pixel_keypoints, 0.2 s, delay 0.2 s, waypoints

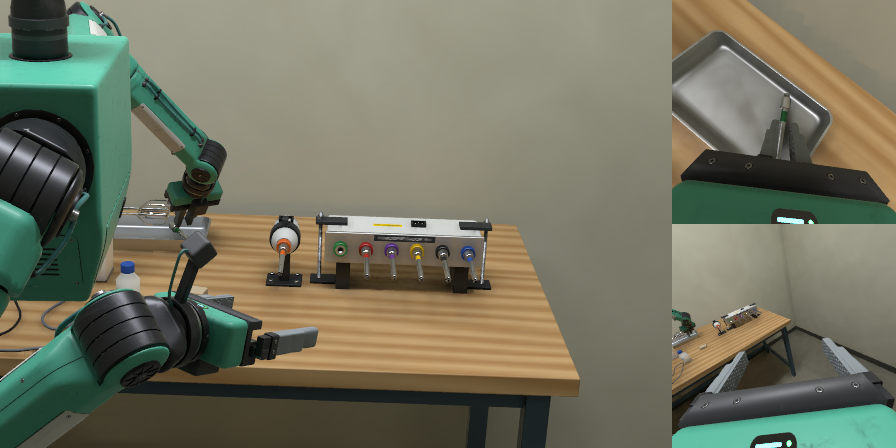R -78 104 1210, 58 -1 81, 79 25 -56, 110. L -334 -9 2453, -33 57 75, 86 -15 49, 15. Base. Camera 883, 4 -94 -34

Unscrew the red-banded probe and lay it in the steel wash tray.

R351658499384618499474671499 L372397479370443482349447480 B500500500
